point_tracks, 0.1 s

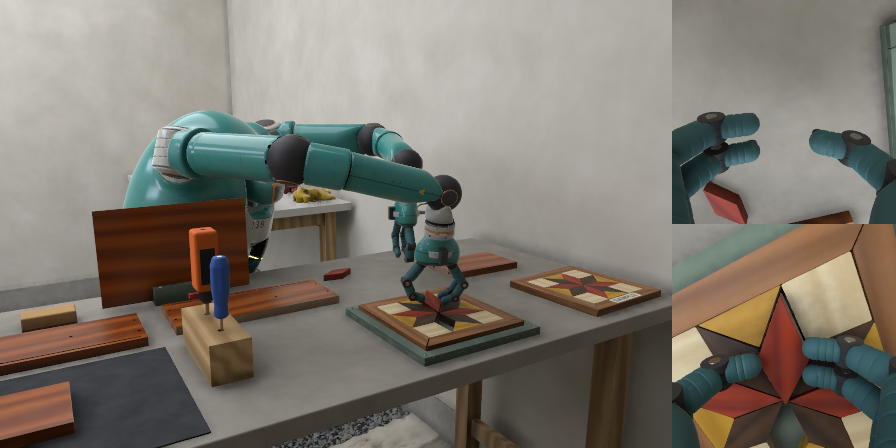R 201 161 1141, -3 94 33, 99 -1 11, 29, tips 0 -25 130, 12 21 131, -12 21 131. L 169 87 1348, 0 98 20, 11 20 -97, 35, tips 0 27 130, 12 -25 131, -12 -25 131. Base. Camera 432, -1 -98 -21
0: (436.7, 246.9, 1.102)
1: (420.0, 300.8, 1.138)
2: (442.9, 300.2, 1.144)
3: (0.000, -0.025, 0.130)
4: (0.012, 0.021, 0.131)
5: (-0.012, 0.021, 0.131)
10: (404.8, 210.3, 1.324)
11: (406.4, 261.3, 1.321)
12: (401.2, 255.5, 1.375)
13: (0.000, 0.027, 0.130)
14: (0.012, -0.025, 0.131)
15: (-0.012, -0.025, 0.131)
base: (0.000, 0.000, 0.000)

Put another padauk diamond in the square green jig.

0: (434.4, 246.8, 1.118)
1: (423.0, 302.1, 1.145)
2: (438.8, 301.6, 1.149)
3: (0.000, -0.010, 0.123)
4: (0.012, 0.010, 0.126)
5: (-0.012, 0.009, 0.126)
10: (404.8, 210.3, 1.324)
11: (406.4, 261.4, 1.321)
12: (401.2, 255.5, 1.375)
13: (0.000, 0.028, 0.130)
14: (0.012, -0.026, 0.131)
